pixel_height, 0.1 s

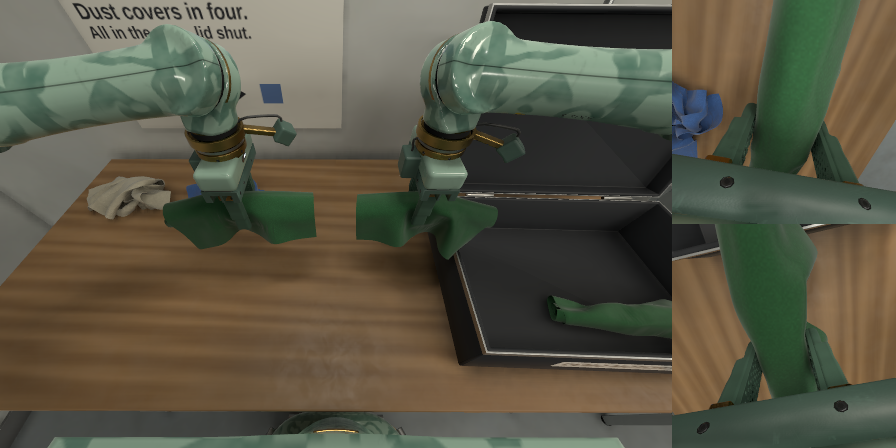R 136 321 290, -1 100 0, -1 0 -100, 40. L -151 323 287, 0 100 -1, 1 -1 -100, 49. Base. Head 0 52. Camera 517, 0 78 62, 100 0 0

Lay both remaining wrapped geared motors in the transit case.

R415206198500500500494 L246208196500500500494 B500492500
